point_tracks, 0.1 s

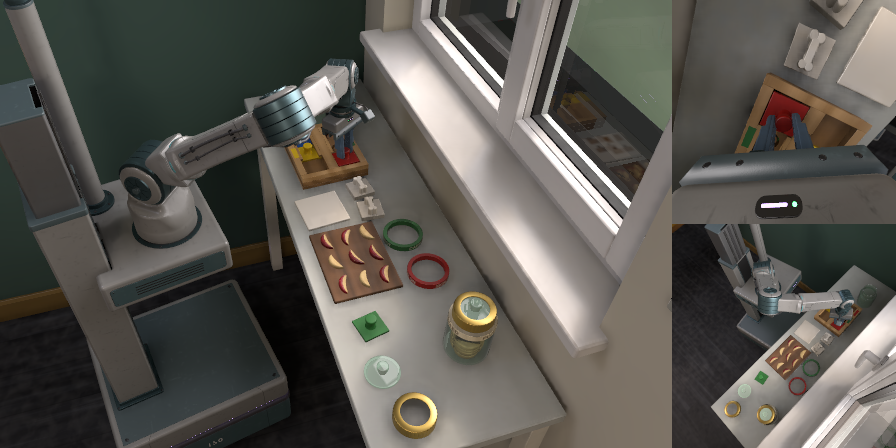R 23 -192 1620, 5 72 69, -65 55 -53, 23. Base. Camera 1079, -1 -70 -71
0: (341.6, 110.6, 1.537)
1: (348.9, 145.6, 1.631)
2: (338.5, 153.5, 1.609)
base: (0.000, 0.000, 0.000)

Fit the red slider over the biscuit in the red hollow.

0: (343.9, 111.5, 1.543)
1: (348.7, 147.6, 1.634)
2: (339.8, 154.0, 1.614)
